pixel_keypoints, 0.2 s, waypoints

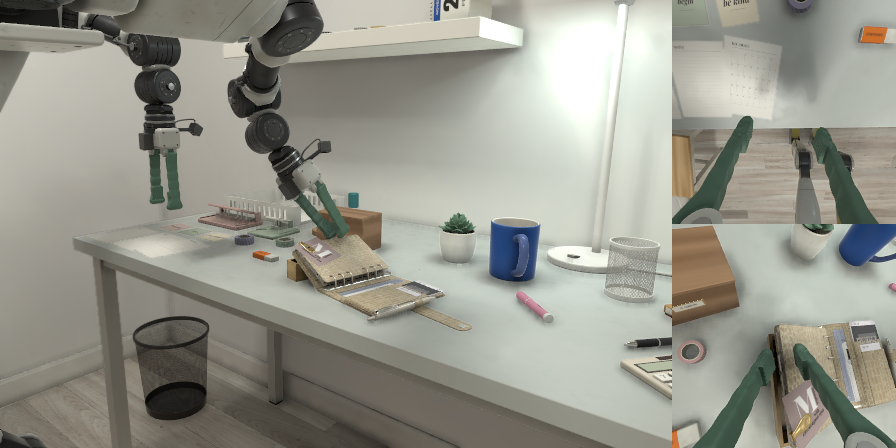R 0 14 1129, 56 79 26, 57 -13 -81, 27. L -388 -55 1197, 0 98 22, 65 17 -74, 83. Camera 346, 0 -98 -22

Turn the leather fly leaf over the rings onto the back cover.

R467443499494512498506508498 L326384500
